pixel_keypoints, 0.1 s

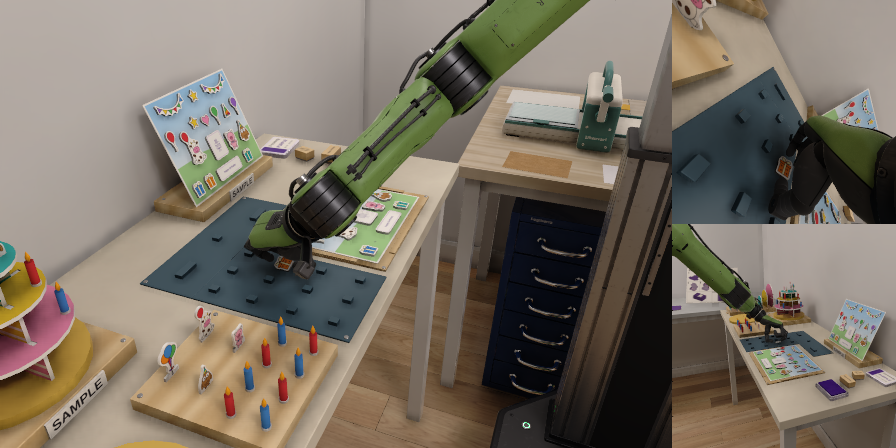R -81 66 909, 16 54 83, -90 -25 35, 21, tips 16 22 106, 17 73 108, 7 43 74, -10 40 66. Base. Camera 522, -1 -86 -51

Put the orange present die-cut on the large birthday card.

R429499500459563501439555499t501505500i501495500m500500500r500500500 B500500500
